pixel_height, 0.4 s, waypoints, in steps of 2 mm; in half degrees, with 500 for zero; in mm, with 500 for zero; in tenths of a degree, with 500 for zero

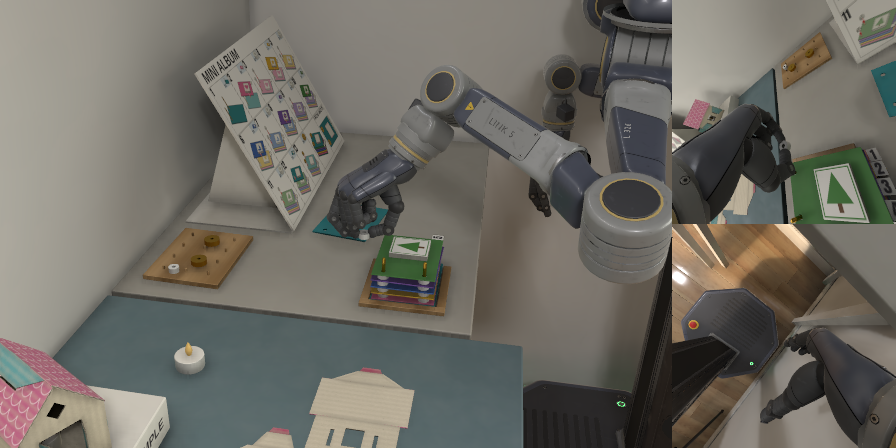R 463 640 1350, 62 76 -18, -76 64 9, 96, tips 15 -12 123, 21 106 124, 4 106 125, -13 107 122, -28 104 102. L 39 519 944, 0 99 -13, 100 1 5, 3, tips 18 -34 106, 18 -59 108, 7 -45 62, -10 -43 56, -22 -42 51. Base. Camera 1401, 0 46 89, 100 0 0

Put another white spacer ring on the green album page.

R571194381500500500500 L420249443500473499497t501495497i501505497m500500500r500500500l501501500
